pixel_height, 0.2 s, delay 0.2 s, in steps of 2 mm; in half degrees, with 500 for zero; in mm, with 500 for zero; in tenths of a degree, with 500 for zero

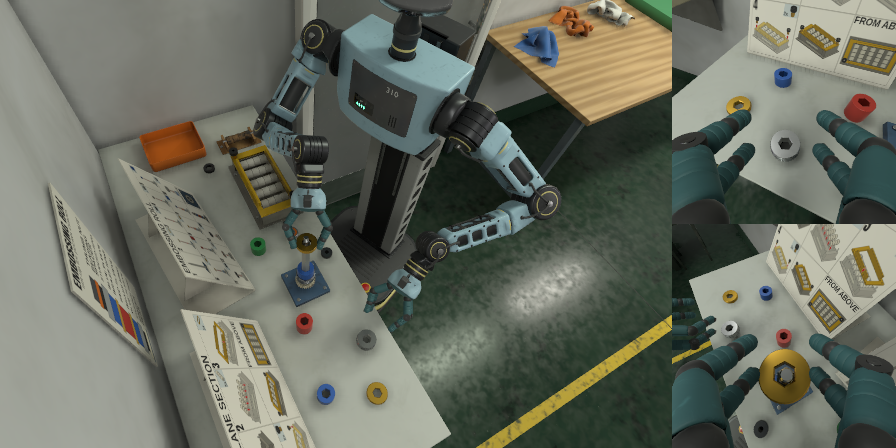R -11 868 515, -1 71 -70, -100 0 1, 47, tips 19 -32 131, 19 31 131, -19 33 131, -19 -32 131. L 186 1005 382, -53 55 -64, -77 -1 63, 59, tips 19 38 131, 19 -38 131, -19 -37 131, -19 37 131. Base. Camera 1893, 6 83 55, 100 -7 0

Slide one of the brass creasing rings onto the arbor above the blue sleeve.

R307241513500510500501t500500500i500500500m500460485r500535488 L381316444500500500501i500500500m500500500r500500500 B500500500
